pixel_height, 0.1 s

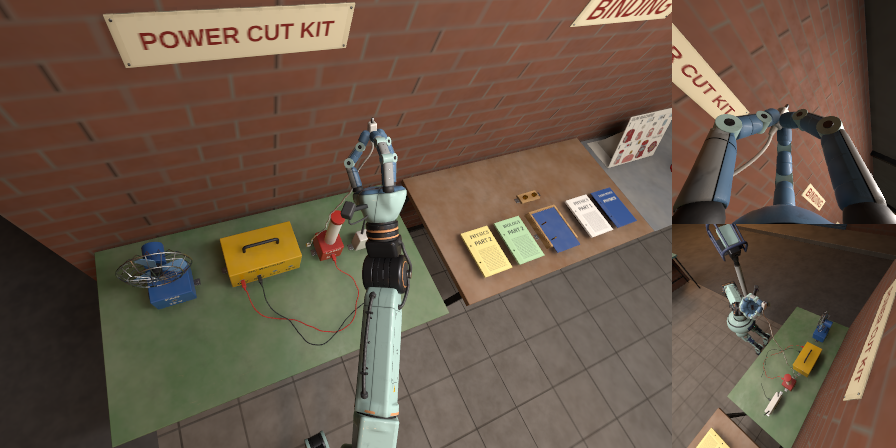R 142 431 408, -21 -59 78, 92 -40 -6, 5, tips 0 -14 145, 5 0 141, -11 7 145. Base. Camera 1256, 15 87 47, 99 -17 0

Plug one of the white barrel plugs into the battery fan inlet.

R373136826500500500497t498521487i496497497m521477480 B489501500
